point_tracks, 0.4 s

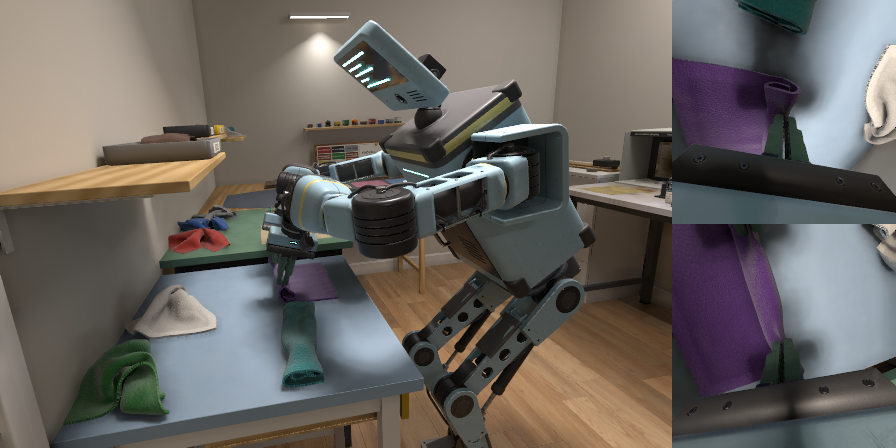R -162 97 1074, -19 98 -2, -95 -19 -24, 4. L -128 132 934, -26 92 29, -95 -19 -24, 5. Base. Camera 1162, -5 -97 -25
0: (284.4, 215.6, 1.077)
1: (280.3, 259.0, 1.077)
2: (271.7, 257.6, 1.071)
10: (293.3, 232.4, 0.900)
11: (276.5, 277.3, 0.931)
12: (286.9, 279.0, 0.937)
base: (0.000, 0.000, 0.000)

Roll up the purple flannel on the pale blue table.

0: (297.8, 218.2, 1.085)
1: (284.3, 259.6, 1.080)
2: (277.7, 257.0, 1.074)
10: (309.4, 235.6, 0.910)
11: (282.7, 276.4, 0.934)
12: (292.9, 280.3, 0.941)
